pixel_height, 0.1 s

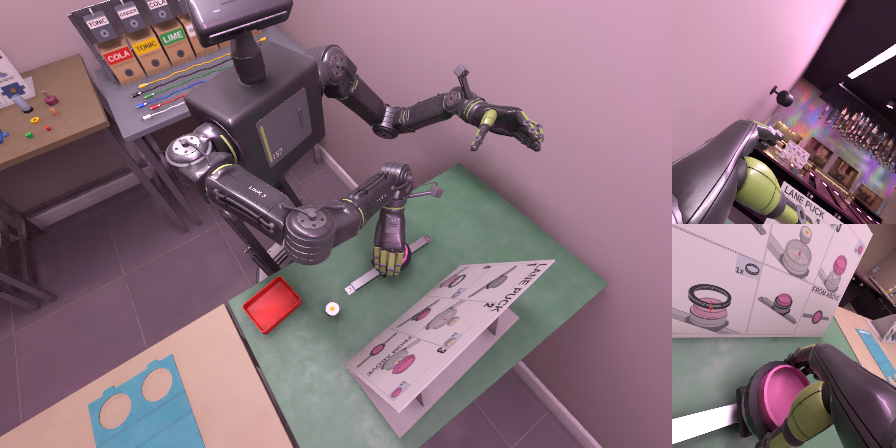R 109 805 425, 0 100 -1, -11 -1 -99, 96, tips 15 -12 123, 21 103 124, 4 103 125, -12 101 122, -28 100 105. L 330 519 536, -27 0 -96, -89 38 25, 96, tips 15 12 123, 21 -106 124, 4 -106 125, -13 -107 122, -28 -104 102. Base. Camera 870, -5 83 55, 100 6 0

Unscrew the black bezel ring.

R393253065500494500488t500530504i499490502m500496501r500502500l500502499 L503141351500500500500 B500500500
